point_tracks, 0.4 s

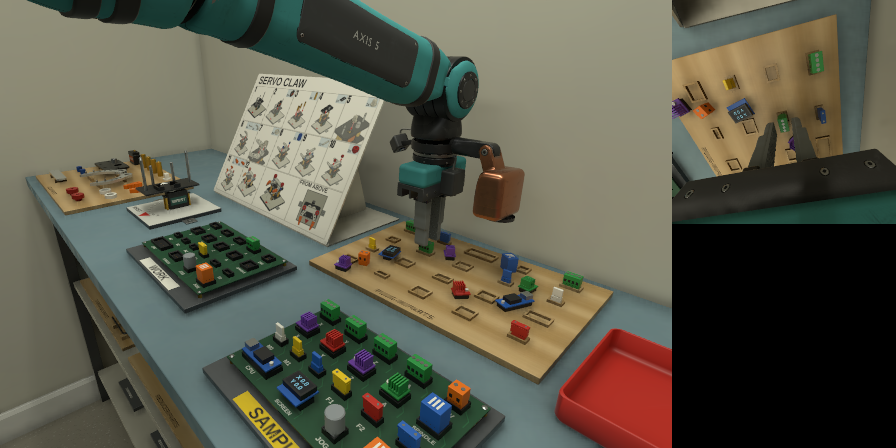R 147 17 675, 0 93 38, 72 -26 64, 22. Camera 313, 0 -93 -38
0: (433.1, 159.9, 0.630)
1: (418.8, 237.3, 0.662)
2: (434.3, 229.9, 0.689)

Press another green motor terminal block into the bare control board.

0: (432.3, 167.7, 0.634)
1: (418.1, 244.2, 0.667)
2: (433.6, 236.6, 0.693)
